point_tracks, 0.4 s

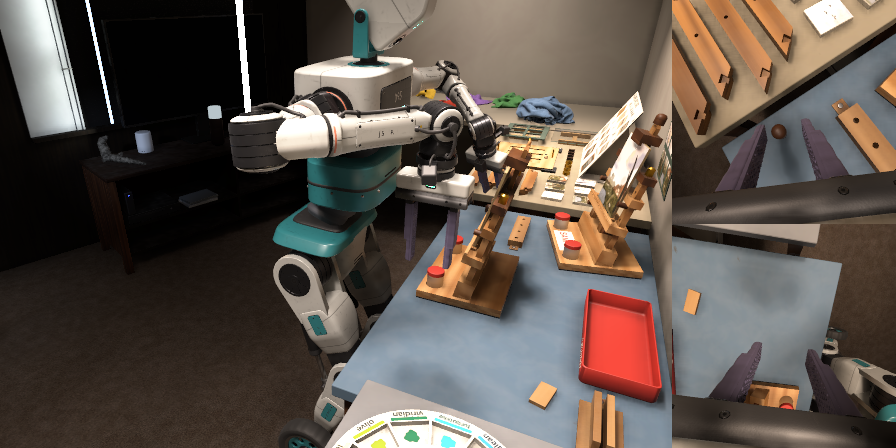R 175 62 925, 1 90 44, -89 -20 41, 61. L 519 -108 1607, 35 68 64, 61 36 -71, 48. Base. Camera 669, -1 -90 -43
0: (432.5, 197.3, 0.872)
1: (448.5, 260.4, 0.909)
2: (407.2, 250.9, 0.942)
10: (487.2, 162.6, 1.529)
11: (501.5, 193.6, 1.582)
12: (484.1, 187.1, 1.631)
base: (0.000, 0.000, 0.000)

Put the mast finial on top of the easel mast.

0: (429.9, 201.1, 0.872)
1: (446.0, 264.5, 0.907)
2: (404.7, 254.9, 0.941)
10: (484.5, 168.8, 1.547)
11: (499.1, 198.0, 1.604)
12: (480.8, 192.3, 1.650)
